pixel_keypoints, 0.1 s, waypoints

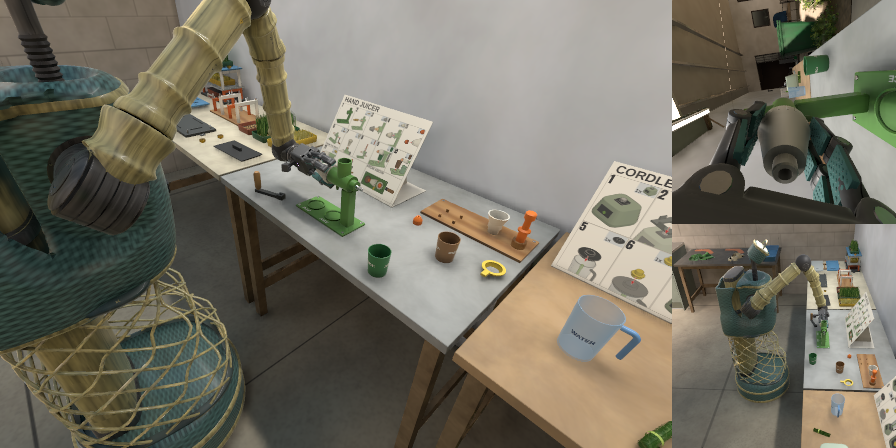R -19 -153 995, 67 44 -59, 27 60 76, 55. Base. Camera 586, 3 -83 -56

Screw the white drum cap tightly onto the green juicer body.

R469402498488414500498431496 B500500500
